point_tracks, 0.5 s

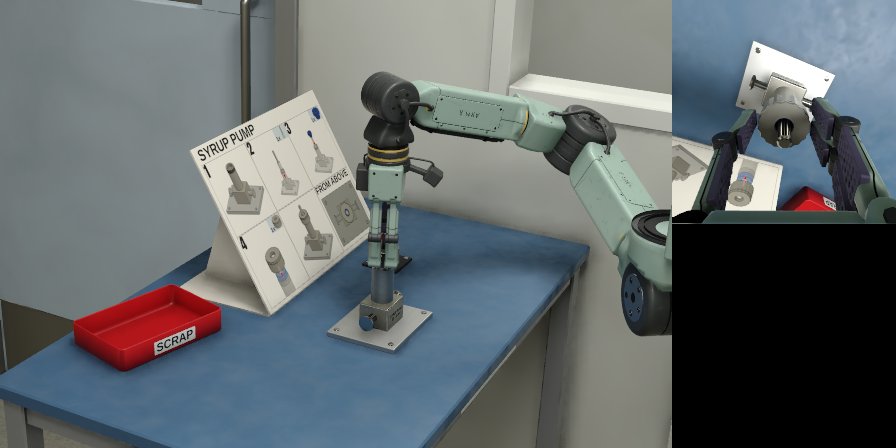R 77 38 1773, -2 93 37, -13 37 -92, 57. Camera 852, 2 -92 -38
0: (386.3, 175.6, 1.728)
1: (385.9, 237.8, 1.809)
2: (381.7, 256.7, 1.738)

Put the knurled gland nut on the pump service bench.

0: (387.2, 177.0, 1.729)
1: (406.0, 245.5, 1.787)
2: (361.5, 251.4, 1.760)
